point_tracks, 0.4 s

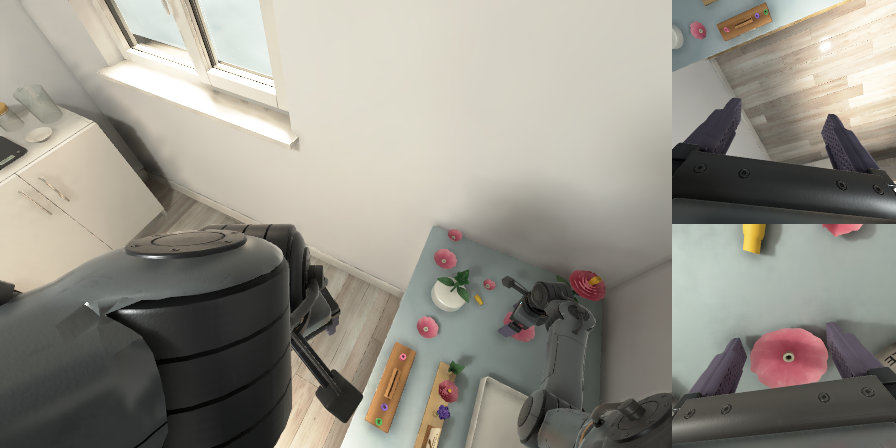R 545 297 925, 0 56 83, 69 -61 40, 94. L -56 151 371, 0 56 83, -85 44 -30, 94. Base. Camera 1756, 0 -56 -83
0: (531.8, 306.1, 0.825)
1: (502.2, 332.5, 0.902)
2: (518.6, 305.5, 0.948)
10: (273.4, 315.5, 0.272)
11: (247.2, 371.3, 0.354)
12: (329.0, 319.7, 0.388)
base: (0.000, 0.000, 0.000)

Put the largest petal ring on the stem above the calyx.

0: (539.2, 311.4, 0.818)
1: (508.8, 337.4, 0.895)
2: (525.0, 310.0, 0.941)
10: (273.5, 315.5, 0.272)
11: (247.2, 371.4, 0.354)
12: (329.0, 319.7, 0.388)
